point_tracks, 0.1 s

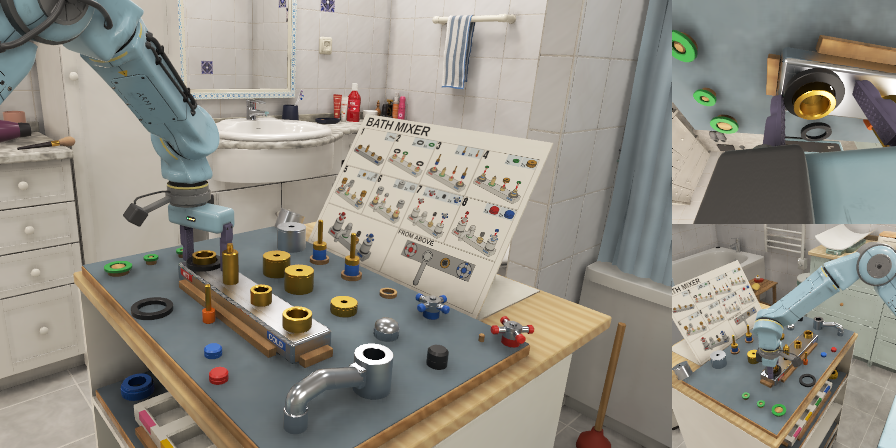R -238 48 862, -4 95 30, 88 18 -45, 68. Base. Camera 1179, 4 -95 -30
0: (186.7, 181.1, 0.825)
1: (170.3, 247.1, 0.881)
2: (210.6, 258.0, 0.842)
base: (0.000, 0.000, 0.000)

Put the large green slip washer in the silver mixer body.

0: (186.3, 178.6, 0.824)
1: (169.8, 244.8, 0.880)
2: (210.2, 255.7, 0.841)
